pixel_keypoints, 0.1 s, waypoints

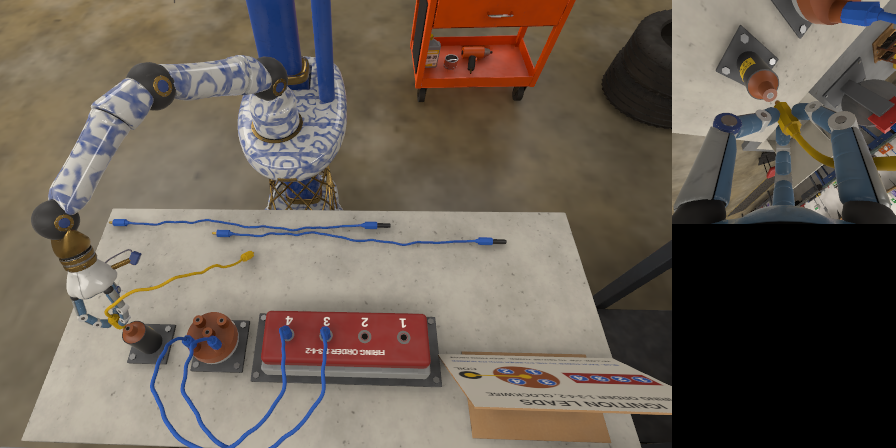R -481 206 857, 15 85 50, 12 49 -87, 16, tips 0 -14 145, 18 8 146, -13 6 145. Base. Camera 1014, -3 -52 -85

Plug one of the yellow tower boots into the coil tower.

R254583498282636500279647516t500511494i482492490m516492491 B500500500
